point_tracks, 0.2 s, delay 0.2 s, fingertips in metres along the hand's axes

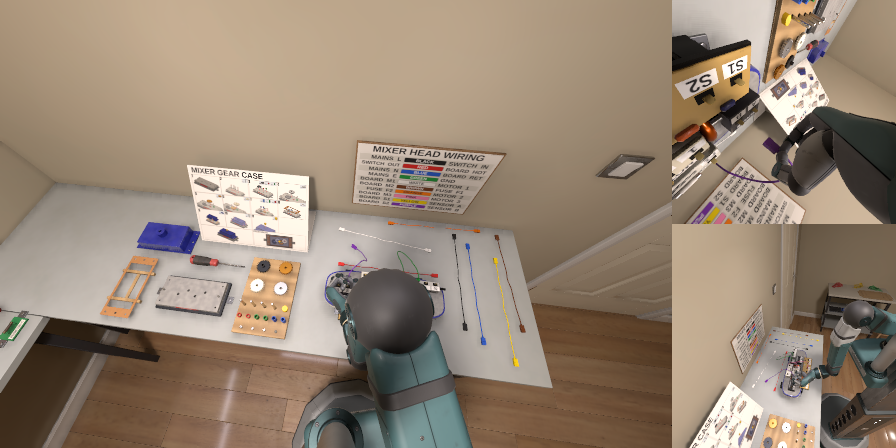R 39 152 803, 39 -62 69, -92 -24 30, 0, tips 18 39 107, 19 51 108, 7 45 62. Base. Head 82 58. Camera 930, 0 -53 -85
0: (332.2, 307.0, 0.721)
1: (351.1, 274.6, 0.800)
2: (344.8, 272.6, 0.806)
3 thumb: (0.018, 0.039, 0.107)
4 index: (0.019, 0.051, 0.108)
5 middle: (0.007, 0.045, 0.062)
base: (0.000, 0.000, 0.000)
head: (1.432, 1.014)

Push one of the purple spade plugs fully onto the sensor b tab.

0: (332.1, 307.0, 0.721)
1: (351.1, 274.6, 0.800)
2: (344.8, 272.6, 0.806)
3 thumb: (0.020, 0.054, 0.098)
4 index: (0.022, 0.038, 0.099)
5 middle: (0.007, 0.045, 0.063)
